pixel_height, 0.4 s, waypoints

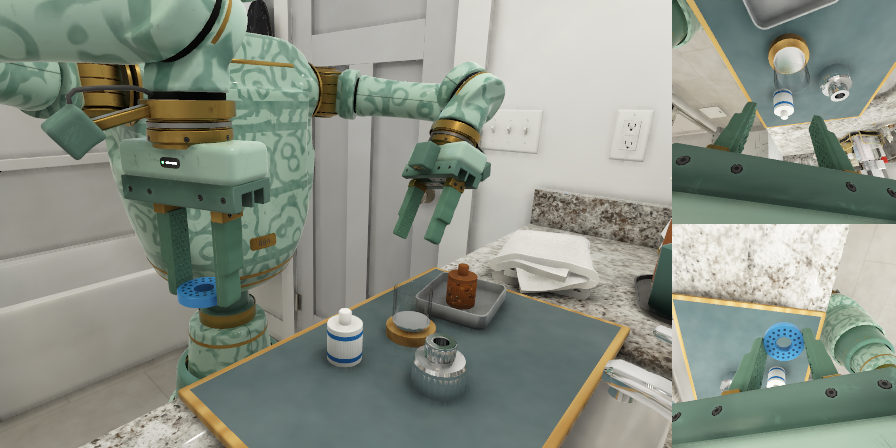R -112 151 332, 0 100 0, -91 0 41, 41. L 113 168 548, -37 85 -36, 43 -18 -88, 62. Base. Camera 323, 0 28 96, 100 -1 0

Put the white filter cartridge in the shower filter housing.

R203283173500500500490 L373257136520534465500 B500500500
